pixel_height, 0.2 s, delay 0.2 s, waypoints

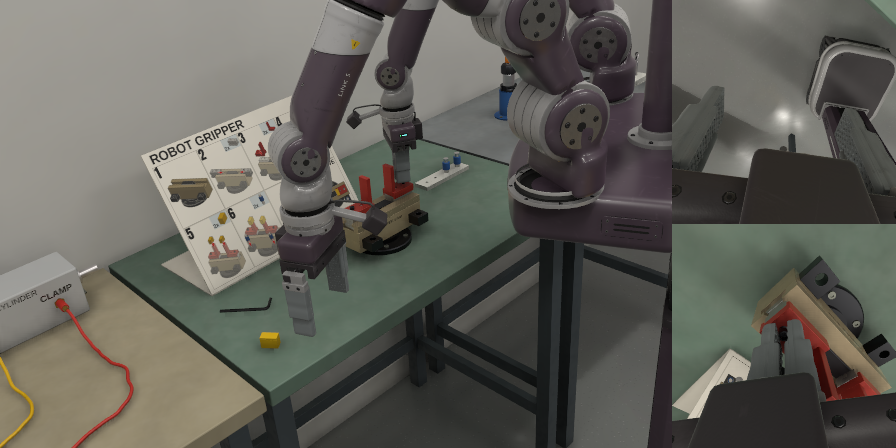R 64 640 1371, 0 100 1, 14 1 -99, 8. L -84 557 811, 0 100 0, 43 0 90, 94. Base. Camera 764, -6 47 88, 99 12 0

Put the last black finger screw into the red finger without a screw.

R402174124500499500515 L321303207500500500500 B500500501
